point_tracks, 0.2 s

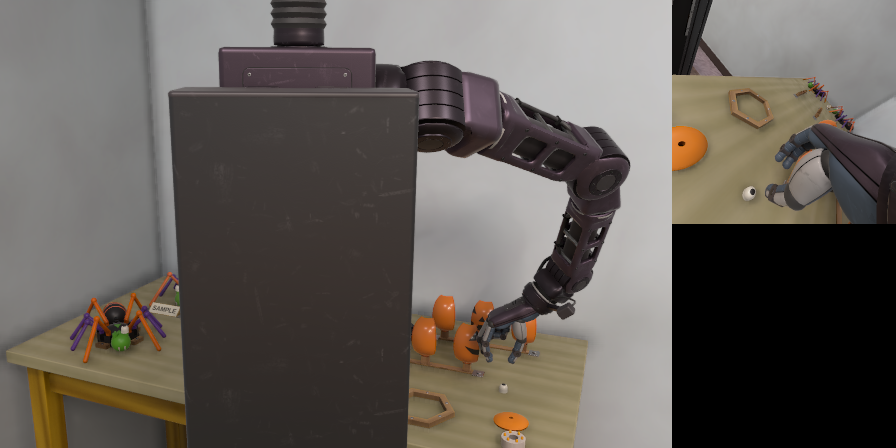R 306 245 1249, -6 96 28, -98 -11 17, 27, tips 12 20 105, 20 59 106, 6 59 106, -8 34 55, -18 33 50. Base. Camera 611, 0 -97 -24
0: (508.4, 294.9, 1.216)
1: (512.6, 356.8, 1.245)
2: (486.8, 353.1, 1.253)
3: (0.012, 0.020, 0.105)
4: (0.020, 0.059, 0.106)
5: (0.006, 0.059, 0.106)
6: (-0.008, 0.034, 0.055)
7: (-0.018, 0.033, 0.050)
base: (0.000, 0.000, 0.000)

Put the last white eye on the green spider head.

0: (509.3, 307.8, 1.222)
1: (516.7, 370.4, 1.244)
2: (490.8, 365.9, 1.260)
3: (0.013, 0.020, 0.105)
4: (0.021, 0.060, 0.105)
